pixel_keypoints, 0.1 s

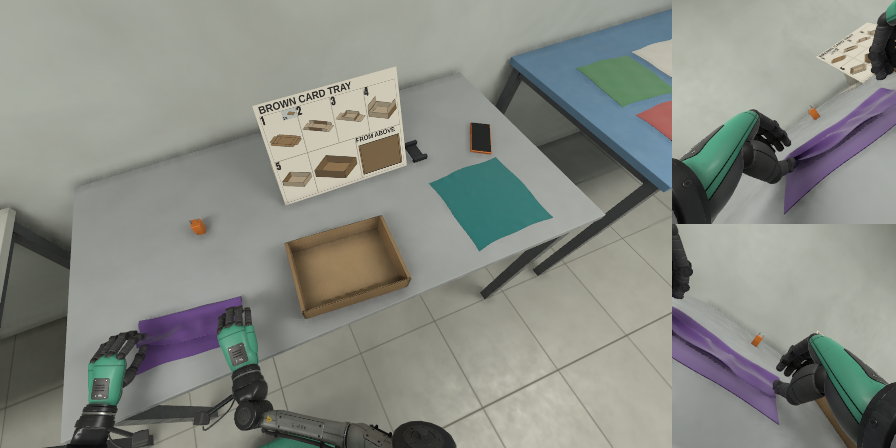R -252 235 761, -25 -26 93, -27 -91 -33, 13, tips 15 33 124, 21 61 126, 3 61 126, -12 62 122, -28 64 109. L -462 284 741, 2 -31 95, 3 95 31, 17, tips 15 -31 124, 21 -63 125, 4 -63 125, -13 -63 121, -28 -65 109. Base. Camera 1601, -4 -51 -86

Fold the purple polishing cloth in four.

R393691494400656499393632492t500491500i500507500m500508500r500507500l500507500 L269739496308692499303666494t500505500i500493500m500494500r500494500l500494500 B500500500
